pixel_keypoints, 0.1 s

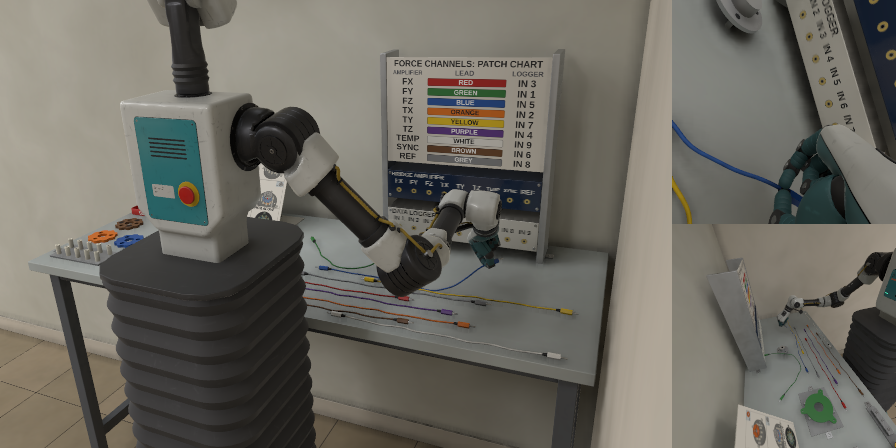R 386 108 1538, 39 87 31, -12 -29 95, 0, tips 17 36 106, 19 52 108, 7 44 64, -10 42 58, -22 41 53. Base. Camera 736, -5 -93 -36

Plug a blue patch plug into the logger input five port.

R628497509647558509641554513t501503499i501495497m500501499r500500500l500500500 B500500500
